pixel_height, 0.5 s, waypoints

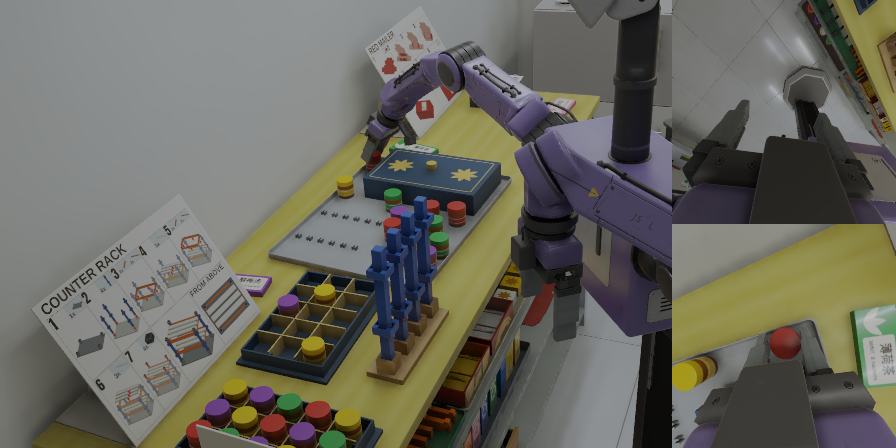R -5 980 2096, -39 87 31, 62 0 78, 45. L 210 688 934, 0 100 0, -21 0 98, 94. Base. Camera 1035, -5 49 87, 99 11 0

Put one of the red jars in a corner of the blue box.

R370142085500499500487 B500500500
